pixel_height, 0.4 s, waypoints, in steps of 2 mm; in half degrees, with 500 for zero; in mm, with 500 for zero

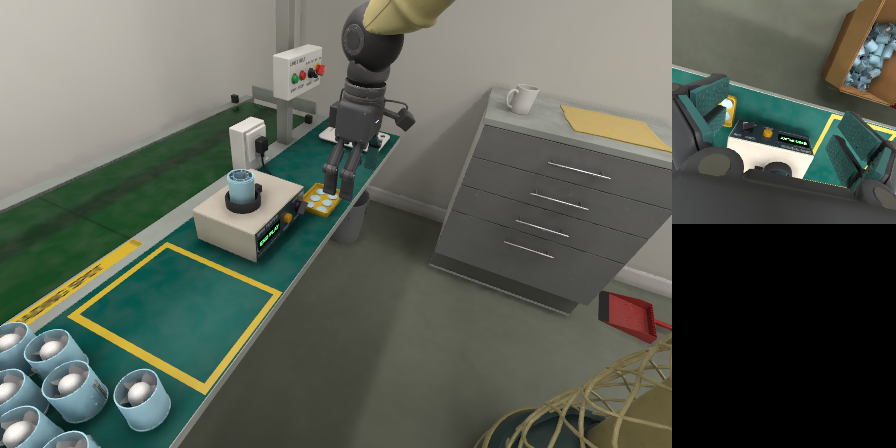R 60 315 526, 0 100 0, -41 0 -91, 112. Camera 1257, 6 62 78, 99 -10 0

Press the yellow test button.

done
